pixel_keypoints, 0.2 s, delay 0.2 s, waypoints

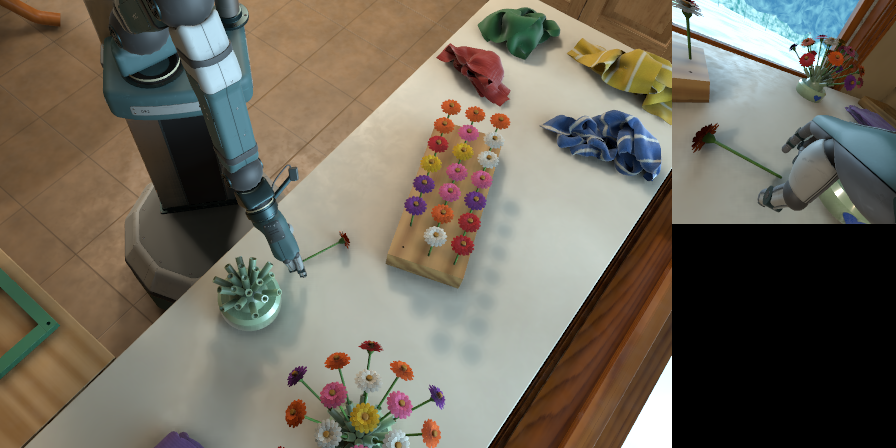R -81 72 1281, 23 41 88, 31 83 -47, 40, tips 15 8 124, 15 84 125, 6 43 73. Base. Camera 1177, 3 -50 -87

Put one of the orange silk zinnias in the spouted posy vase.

R442492452456511455464545457t500501500i500500500m500500500
